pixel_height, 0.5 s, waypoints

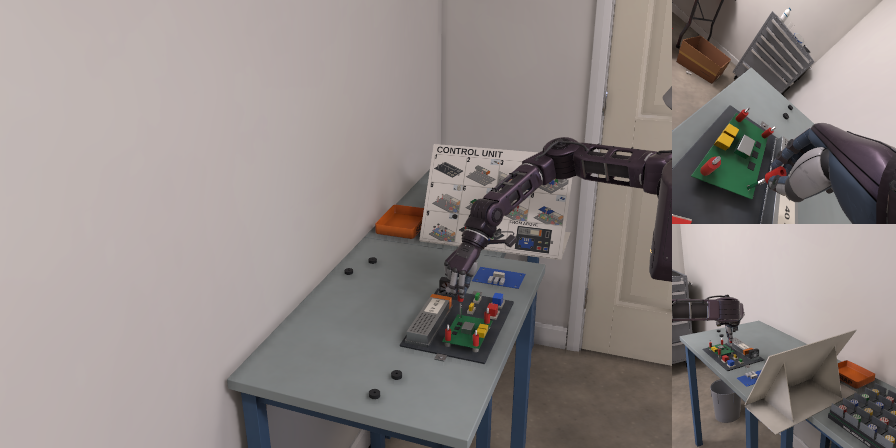R 255 898 1564, -12 99 -2, -64 -9 -76, 6, tips 13 28 105, 20 46 105, 5 47 105, -9 36 47, -18 35 43. Base. Camera 992, -2 41 91, 100 5 0

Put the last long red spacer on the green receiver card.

R460295083500500500494t500508497i499495498m500496498r500500500l500500500 B500500500
